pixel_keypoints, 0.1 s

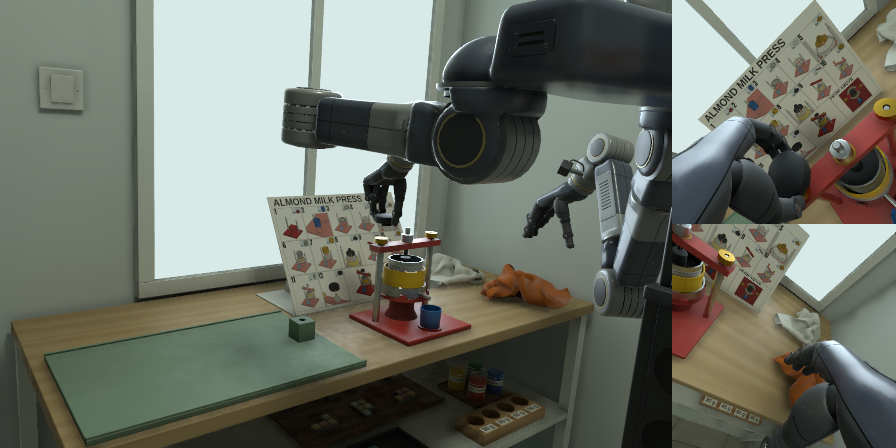R 490 32 1257, -6 98 18, -50 -18 85, 96, tips 15 -12 123, 21 106 124, 4 106 125, -13 107 122, -28 104 102. L 114 -15 1220, -5 98 18, 46 19 -87, 47, tips 15 -16 124, 24 -77 125, 6 -78 125, -10 -42 56, -22 -41 51. Base. Camera 452, 6 -98 -18

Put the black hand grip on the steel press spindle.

R716442500 L567402519570484525557478514t501479496i499512498m500511497r500500500l501501501
